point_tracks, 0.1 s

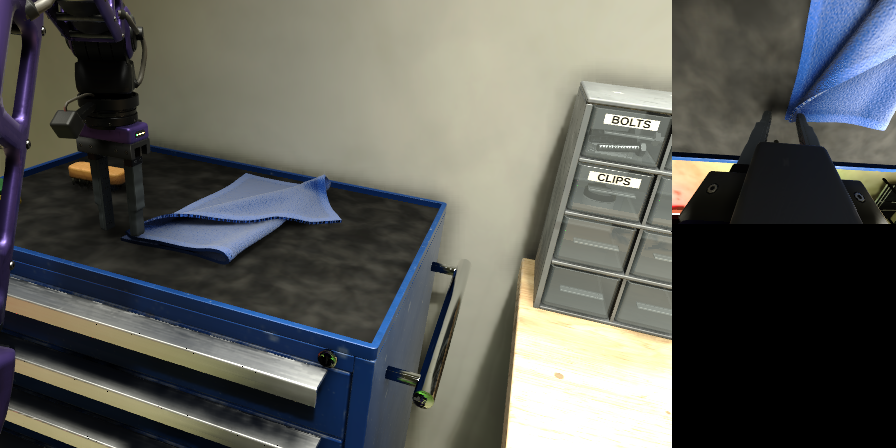R -287 -1 747, -6 92 40, 95 18 -27, 36. Camera 1304, 8 -91 -40
0: (111.6, 134.3, 0.700)
1: (103.3, 218.4, 0.755)
2: (138.8, 225.8, 0.740)

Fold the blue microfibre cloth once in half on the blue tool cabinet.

0: (110.7, 138.9, 0.702)
1: (102.1, 222.2, 0.757)
2: (137.4, 229.8, 0.742)
